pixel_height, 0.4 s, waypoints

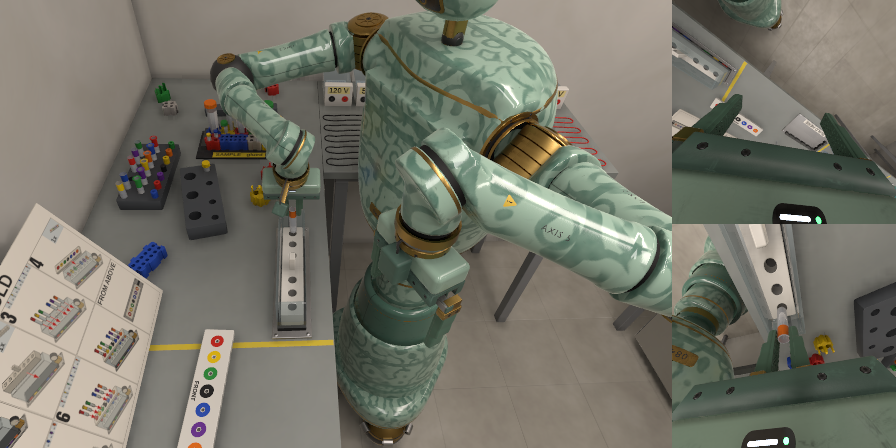R -59 673 694, -2 97 25, -100 0 -6, 15. L 114 478 331, 0 100 0, 50 0 -87, 110. Base. Camera 805, 4 72 70, 100 -5 0

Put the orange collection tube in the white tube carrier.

R291210128500500500497 L404300327 B500500500
